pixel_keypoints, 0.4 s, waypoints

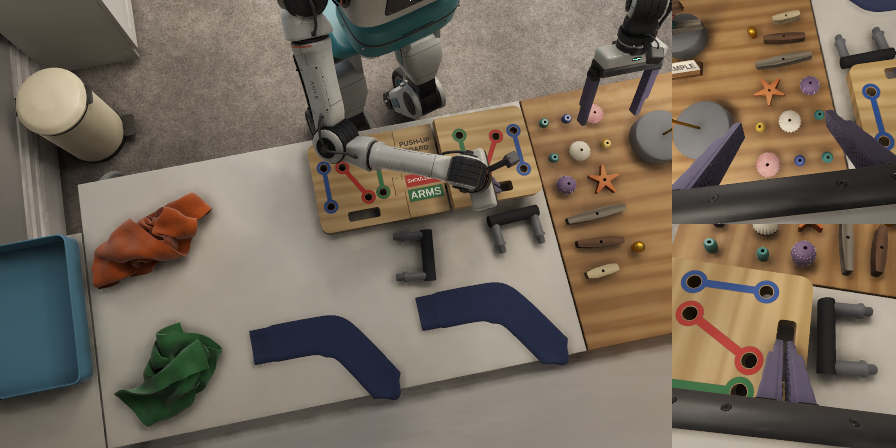R 385 -85 1259, 50 7 86, 18 97 -18, 4. L 619 -251 1180, 10 66 74, -98 19 -4, 114. Base. Camera 1282, 0 -17 -99

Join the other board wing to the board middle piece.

R643438504653430505659460503 L786264500 B500500500
